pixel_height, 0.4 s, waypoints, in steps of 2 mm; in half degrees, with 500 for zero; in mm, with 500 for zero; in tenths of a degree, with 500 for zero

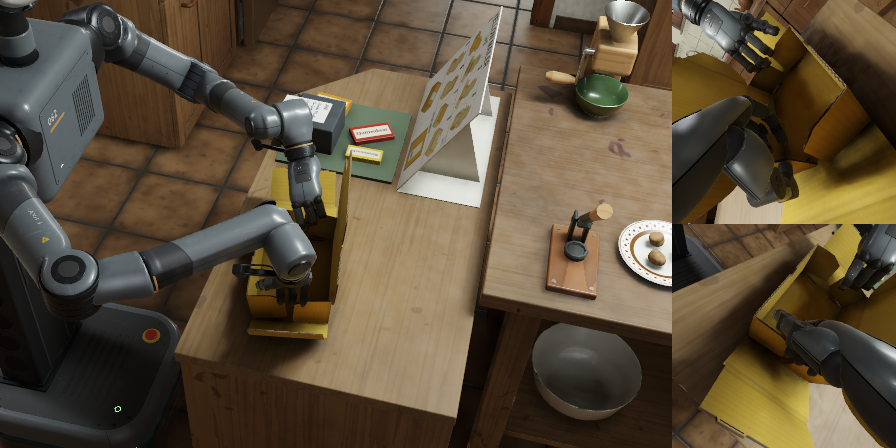R -42 1304 1025, 1 94 -33, 3 33 94, 0, tips 67 95 80, 27 81 105, 6 85 111, -16 78 105. L 0 1323 1296, 27 96 -4, -6 6 100, 12, tips 17 -27 107, 26 -66 109, 6 -44 79, -13 -40 66. Base. Camera 2179, 3 72 70, 100 -4 0

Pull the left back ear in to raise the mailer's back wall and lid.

R284319432497500502500t499500499i500501500m500499500r500505502 L298179472491510517501t500500500i500500500m500500496r500500500 B500500500
